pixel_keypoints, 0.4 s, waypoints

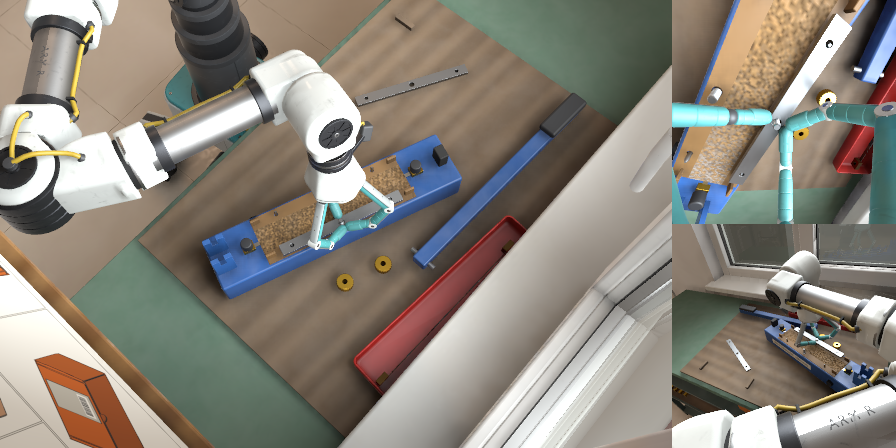R 16 16 1147, 11 52 85, 44 74 -51, 11, tips 0 -21 167, 6 5 168, -5 5 168. Base. Camera 1136, -5 -36 -93

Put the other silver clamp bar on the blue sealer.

R501452504506508501511521506t500503498i498497498m502497498
